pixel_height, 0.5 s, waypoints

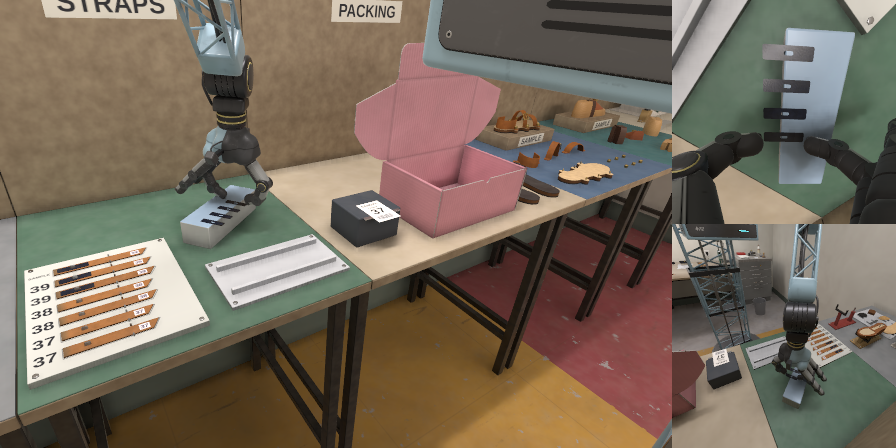R -210 430 866, -3 100 5, -95 -4 30, 46, tips 0 -36 158, 30 124 157, 0 33 160, -30 124 158. Base. Camera 496, 3 49 87, 100 -5 0

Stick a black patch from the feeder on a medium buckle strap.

R235202057500499500497t500502500i500500500m500497501r500501499 B500500500
